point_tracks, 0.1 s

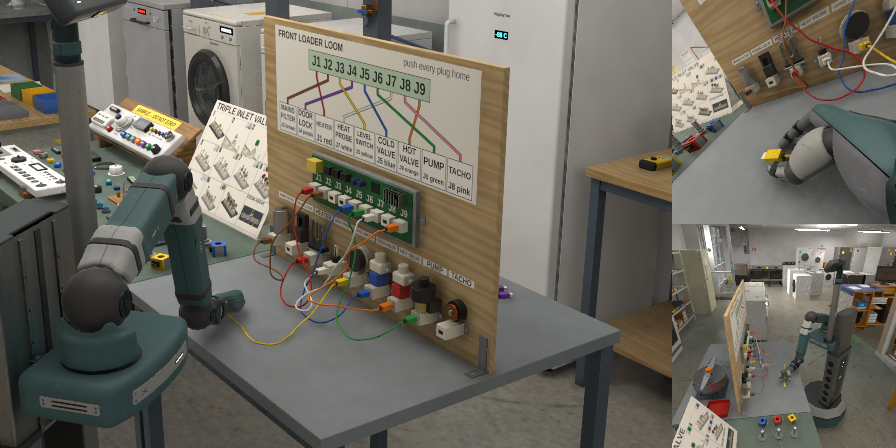R -282 188 2447, -39 13 91, 90 -15 41, 13, tips 15 27 124, 15 67 125, 6 43 74. Base. Camera 995, -1 -94 -33
0: (232.6, 298.0, 2.337)
1: (210.9, 302.5, 2.440)
2: (224.1, 300.0, 2.454)
3: (0.015, 0.027, 0.124)
4: (0.015, 0.067, 0.125)
5: (0.006, 0.043, 0.074)
base: (0.000, 0.000, 0.000)

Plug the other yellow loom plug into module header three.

0: (232.5, 298.0, 2.337)
1: (211.9, 302.3, 2.441)
2: (223.1, 300.2, 2.453)
3: (0.015, 0.030, 0.125)
4: (0.015, 0.062, 0.125)
